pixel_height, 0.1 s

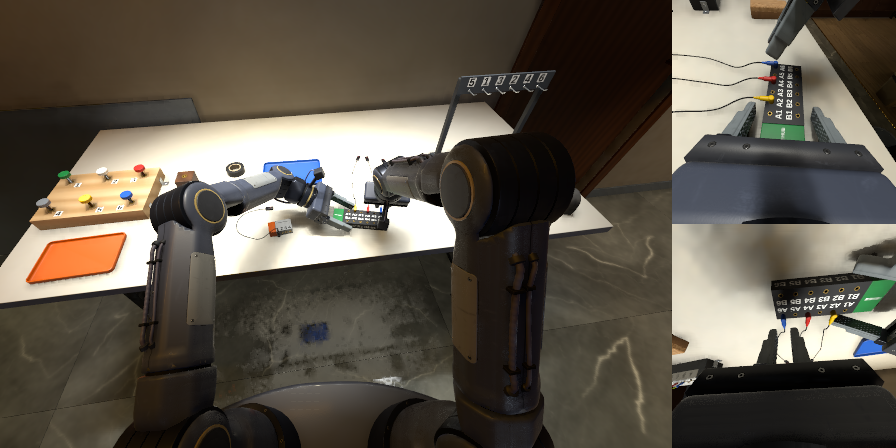R 133 571 564, 6 87 50, -99 0 12, 18. L 37 613 557, 86 50 -10, -12 0 -99, 80. Camera 632, 0 76 65, 100 0 0

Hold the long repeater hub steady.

L348216018
